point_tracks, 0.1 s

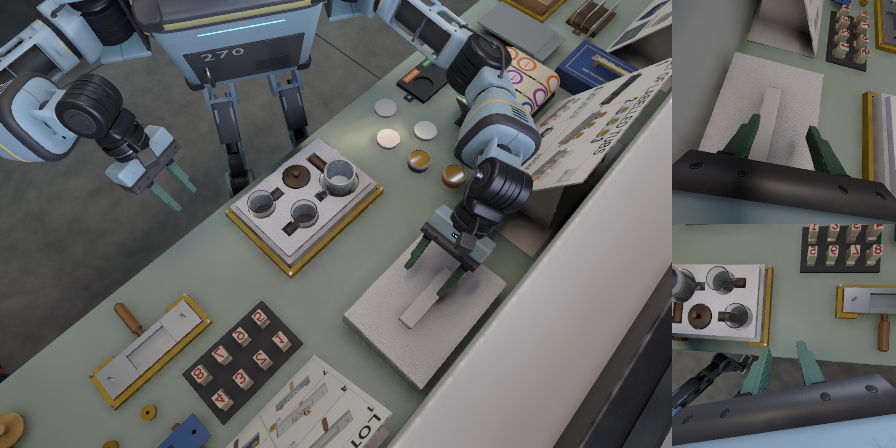R -285 -52 744, 35 57 74, -48 79 -38, 34. L 165 94 733, -42 74 52, -72 -62 30, 63. Base. Camera 818, 1 -44 -90
0: (133.1, 148.3, 0.656)
1: (189.2, 183.7, 0.755)
2: (171.0, 205.8, 0.734)
10: (465.0, 226.1, 0.670)
11: (408.1, 260.0, 0.745)
12: (444.2, 290.3, 0.720)
base: (0.000, 0.000, 0.000)

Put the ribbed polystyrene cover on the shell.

0: (133.4, 148.3, 0.656)
1: (189.4, 183.6, 0.755)
2: (171.2, 205.8, 0.734)
10: (465.2, 229.1, 0.675)
11: (409.3, 263.0, 0.750)
12: (443.9, 292.0, 0.726)
